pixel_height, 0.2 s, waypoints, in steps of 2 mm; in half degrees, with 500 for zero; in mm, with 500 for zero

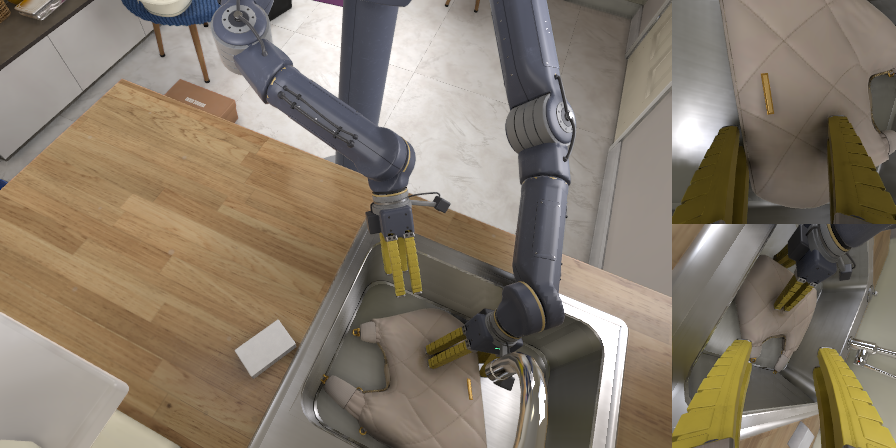R 151 727 296, 20 72 -67, 5 -69 -72, 79. L 283 890 178, -33 92 -23, -95 -32 7, 100. Camera 1656, 3 87 50, 100 -3 0

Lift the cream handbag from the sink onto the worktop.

R401280464501500499499 L452363380499501503470
